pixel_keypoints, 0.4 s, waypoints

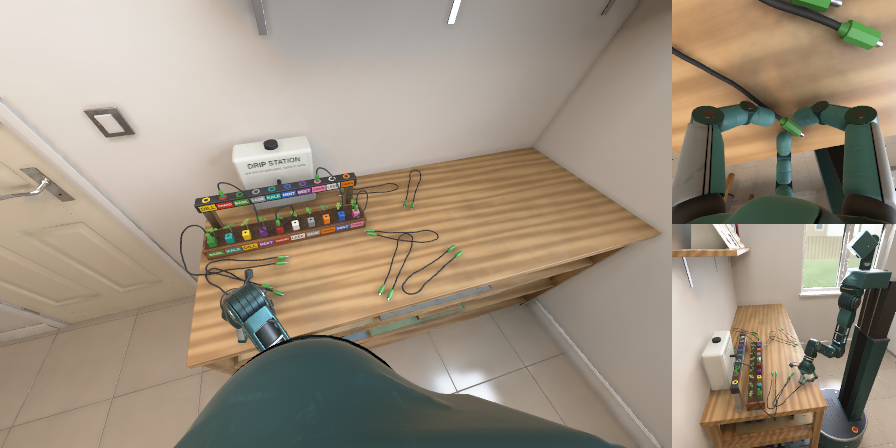R -247 287 671, 1 64 77, 86 39 -33, 25, tips 0 -21 137, 18 10 136, -18 10 136. Base. Camera 708, 0 -64 -77

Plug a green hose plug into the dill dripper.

R406622517412636517425650513t500500500i500500500m500501500 B500500500
